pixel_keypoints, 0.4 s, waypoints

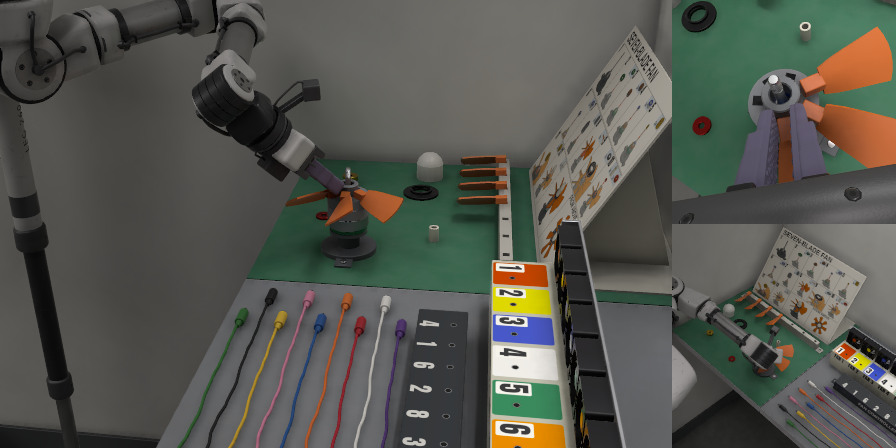R -7 -61 1325, 64 49 59, 48 34 -80, 11. Base. Camera 1437, -1 -91 -42

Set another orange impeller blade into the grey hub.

R441347494489408499504422489 B500500500
